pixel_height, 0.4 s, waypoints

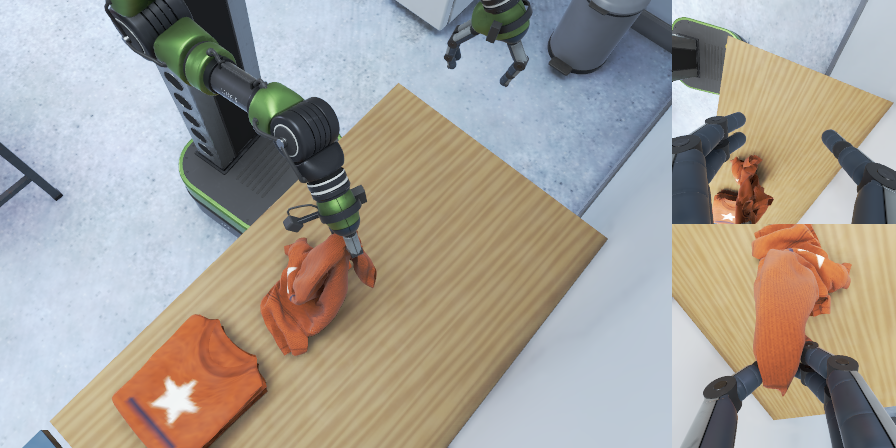R 25 863 291, 17 97 -15, -40 21 89, 0, tips 0 -10 146, 12 7 146, -12 6 147. L 262 796 594, -4 100 -7, 89 0 -46, 80, tips 0 49 146, 12 -48 147, -12 -48 147. Base. Camera 1102, 0 94 35, 100 -1 0

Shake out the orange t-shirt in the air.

R356217333488500487500t500535477i500474485m500473484 L478068310485500508501t500500500i500500500m500500500
